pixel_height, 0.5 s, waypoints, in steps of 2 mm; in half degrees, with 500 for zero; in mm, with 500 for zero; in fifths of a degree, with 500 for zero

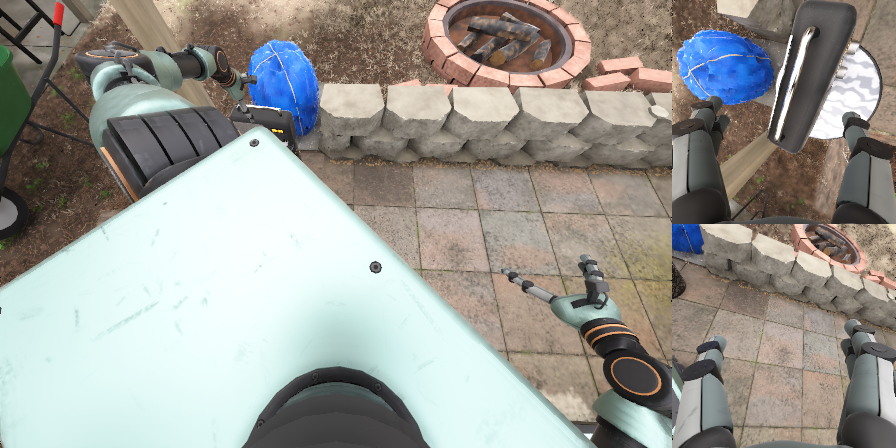R 480 515 90, 15 59 80, 94 -34 8, 126, tips 0 -75 146, 12 74 147, -12 74 147. L -326 623 747, 9 89 45, 7 44 -89, 126, tips 0 75 145, 12 -74 146, -12 -71 147. Head 48 69. Camera 1324, 0 93 36, 100 0 0

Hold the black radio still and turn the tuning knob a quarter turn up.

R545268405501500500500 L244093356493463478500t500500501i500500500m500497500
